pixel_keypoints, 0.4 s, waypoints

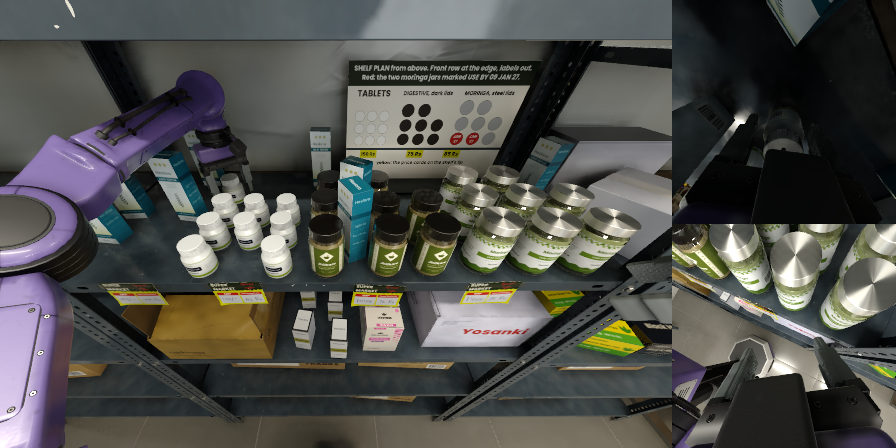R 394 84 292, -31 37 88, 82 -37 44, 82. L -263 -86 573, 0 77 64, 77 -41 49, 71. Base. Head 0 40. Camera 1552, 0 -77 -64

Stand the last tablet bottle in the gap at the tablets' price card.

R920570496 L381379500409443489384455513 B500500500
